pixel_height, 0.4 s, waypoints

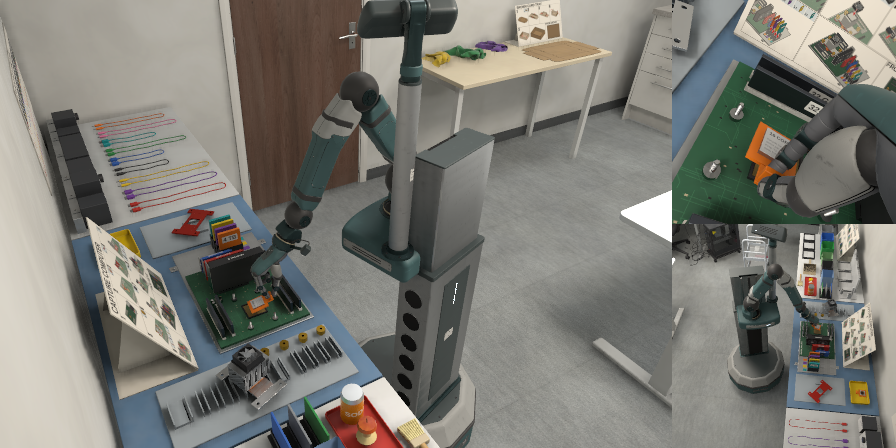R -187 993 1107, 10 98 -15, -96 5 -29, 0, tips 16 39 124, 17 55 126, 7 45 63. Base. Camera 1064, 0 57 82, 100 1 0

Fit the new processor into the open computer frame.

R270294065500500501500t499507498i501491497m500500500 B500500500
